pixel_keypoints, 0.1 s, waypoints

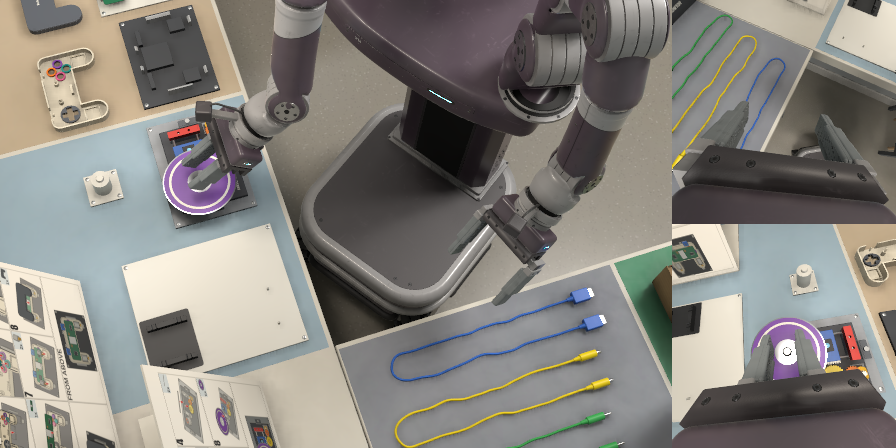R -224 -83 1606, -69 48 55, -32 -88 36, 31. L 218 72 1522, -54 68 49, -59 -72 36, 94. Base. Camera 1521, 4 -40 -92

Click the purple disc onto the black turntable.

R407366504364444503356404503 L691489500 B501500500
